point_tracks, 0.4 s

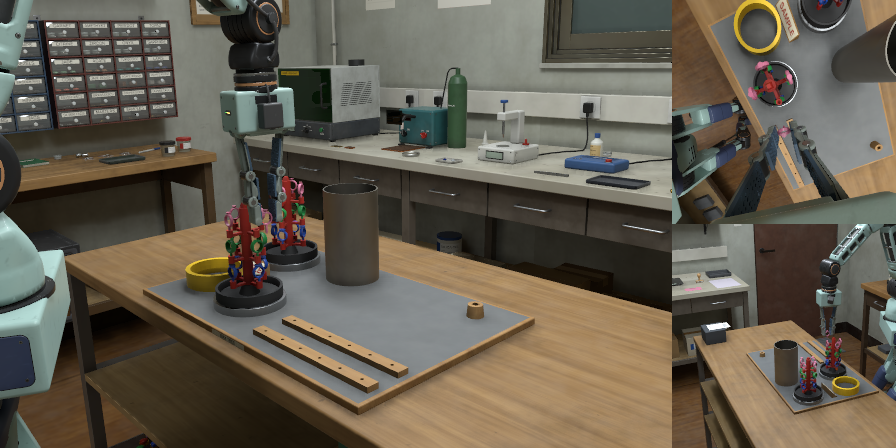R -110 -23 1021, 4 97 26, 84 -18 52, 22. Base. Camera 429, -3 -97 -26
0: (258.3, 130.6, 0.990)
1: (252.0, 210.4, 1.010)
2: (276.0, 206.0, 1.032)
base: (0.000, 0.000, 0.000)

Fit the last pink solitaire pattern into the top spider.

0: (247.7, 124.1, 1.024)
1: (242.6, 201.7, 1.043)
2: (263.9, 197.1, 1.068)
